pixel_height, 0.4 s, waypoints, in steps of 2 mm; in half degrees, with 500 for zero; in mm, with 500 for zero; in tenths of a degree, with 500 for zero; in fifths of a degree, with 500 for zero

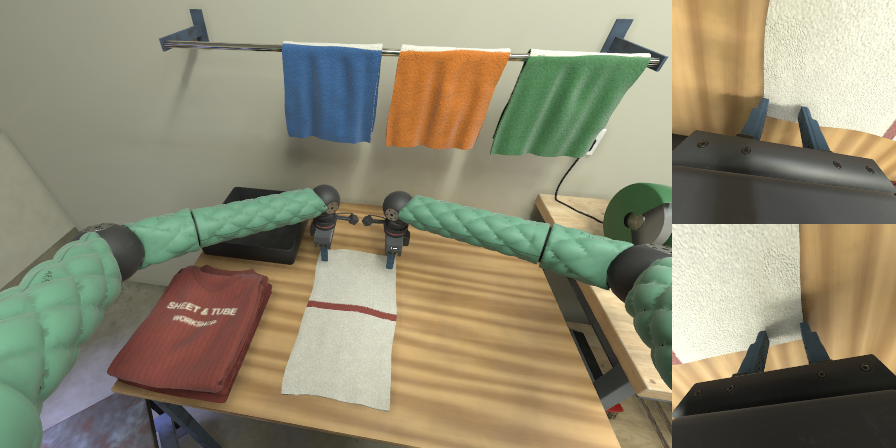R 170 727 652, 0 100 0, 15 0 99, 44. L -32 726 682, 0 100 0, -15 0 -99, 42. Base. Head 0 41. Camera 1532, 0 66 75, 100 0 0

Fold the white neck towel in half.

R389260398 L325252399 B500500500 E501500
